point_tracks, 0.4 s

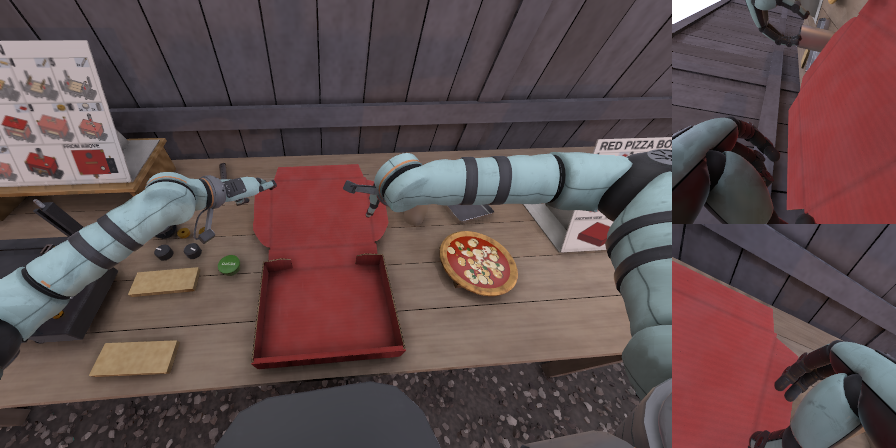R 84 -44 591, -23 55 81, 30 -75 59, 40, tips 13 13 104, 18 65 105, 3 66 105. L -185 -72 607, 7 3 100, -89 45 5, 36, tips 13 -6 94, 13 -73 95, 5 -37 63. Base. Head -8 44. Camera 550, 2 -63 -78
0: (391.4, 167.3, 0.494)
1: (367.7, 213.4, 0.573)
2: (373.2, 195.5, 0.609)
3: (0.013, 0.013, 0.104)
4: (0.018, 0.065, 0.105)
5: (0.003, 0.066, 0.105)
10: (236.0, 184.5, 0.487)
11: (248.6, 198.8, 0.608)
12: (268.9, 188.2, 0.606)
13: (0.013, -0.006, 0.094)
14: (0.013, -0.073, 0.095)
15: (0.005, -0.037, 0.063)
base: (0.000, 0.000, 0.000)
head: (-0.138, 0.769)

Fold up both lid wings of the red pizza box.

0: (399.3, 164.4, 0.516)
1: (370.1, 203.9, 0.602)
2: (384.0, 191.6, 0.633)
4: (0.018, 0.066, 0.105)
5: (0.003, 0.065, 0.105)
